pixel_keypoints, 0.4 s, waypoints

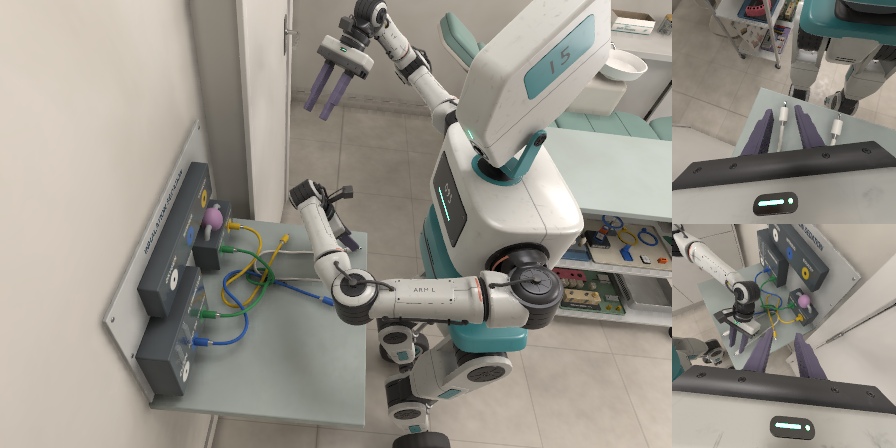R -47 -279 1090, -49 84 21, -75 -54 38, 40. L 39 44 1235, 42 43 80, 40 70 -59, 40. Base. Camera 996, 10 -67 -74

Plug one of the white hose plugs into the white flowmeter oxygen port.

L493510527516546526507523525 B500500500
